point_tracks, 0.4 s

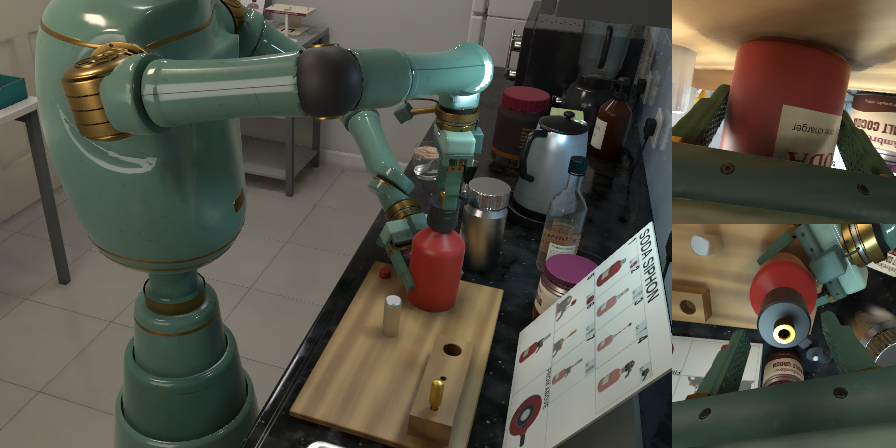R 187 -55 1117, -4 86 51, -2 -51 86, 68. L 179 97 1208, 34 83 -45, 91 -18 37, 92. Base. Camera 740, 4 -87 -50
0: (454.1, 124.5, 1.056)
1: (449.4, 203.1, 1.079)
2: (441.1, 179.0, 1.154)
10: (407.0, 222.2, 1.262)
11: (458.2, 269.9, 1.228)
12: (405.7, 282.5, 1.187)
base: (0.000, 0.000, 0.000)

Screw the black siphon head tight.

0: (451.4, 141.0, 1.071)
1: (451.5, 218.2, 1.095)
2: (434.7, 194.0, 1.169)
10: (406.8, 221.6, 1.261)
11: (455.8, 269.9, 1.226)
12: (408.1, 281.2, 1.188)
